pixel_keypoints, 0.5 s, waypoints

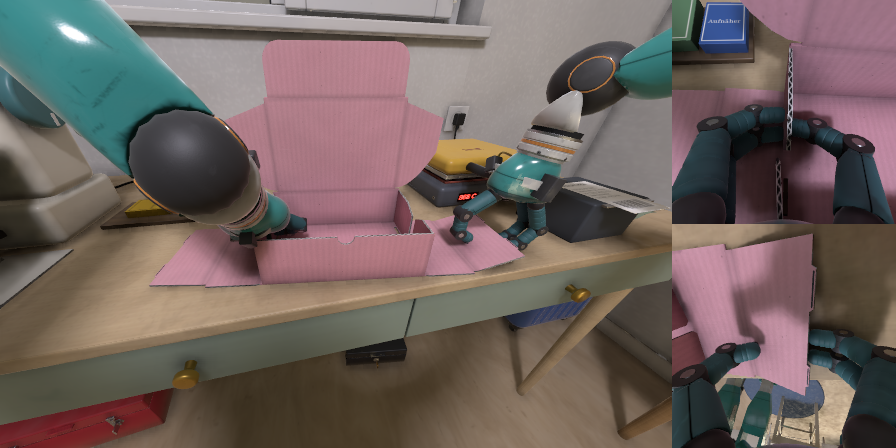R 242 34 373, -21 84 50, 98 14 17, 46, tips 0 -32 130, 12 31 131, -12 31 131. L -108 14 389, -3 24 97, 100 -5 4, 0, tips 0 9 128, 12 -6 130, -12 -6 131. Base. Head 0 31. Camera 990, 0 -85 -52

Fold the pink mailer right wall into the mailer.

R667427486605524495642532497t500500500i500500501m500500500 L416492521445515517431516516t500486491i500514492m500513491 B500500500
